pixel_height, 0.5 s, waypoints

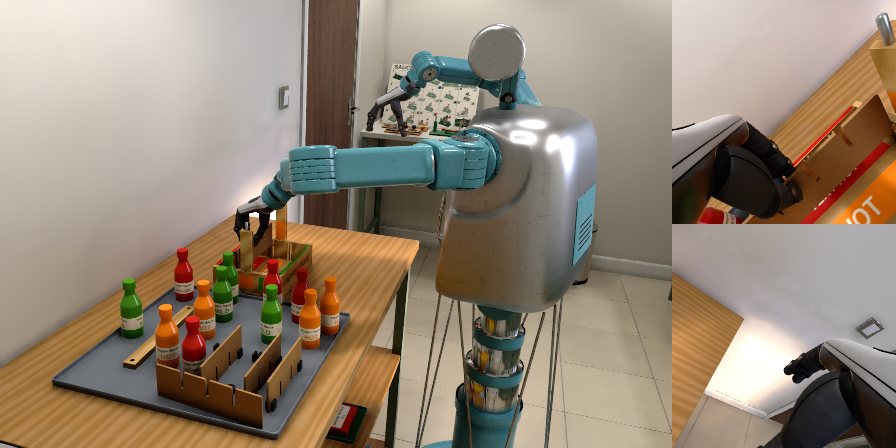R 166 340 1827, 0 100 0, -83 0 55, 96, tips 15 -12 123, 21 106 124, 4 106 125. L -190 557 1425, -7 100 7, 92 9 -38, 0, tips 15 -39 124, 21 -54 125, 4 -52 125. Base. Camera 664, 1 33 94, 100 -4 0

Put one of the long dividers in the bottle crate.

L251251072501500501500t499491497i499507497m500504498
